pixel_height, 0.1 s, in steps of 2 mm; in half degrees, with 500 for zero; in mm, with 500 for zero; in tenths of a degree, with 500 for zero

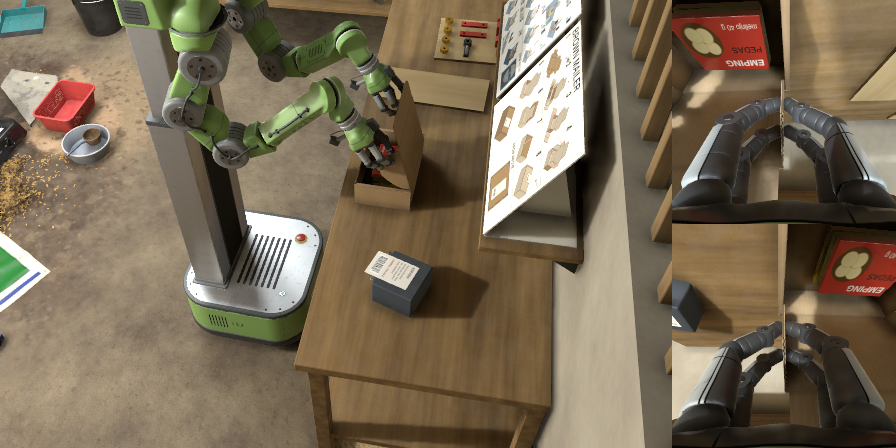R 81 1312 1335, 57 81 -11, 17 2 99, 0, tips 19 -6 147, 18 7 146, -18 7 146, -18 -6 146. L 134 1313 1550, 56 81 -16, 30 -2 95, 0, tips 19 4 146, 18 -9 146, -18 -8 146, -18 6 146. Base. Camera 2286, -3 76 65, 100 4 0

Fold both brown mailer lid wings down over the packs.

R379163479499513478500t500516491i500477488m500479489r500521489 L394111479490487481500t500484492i500521489m500522488r500481489 B500500500
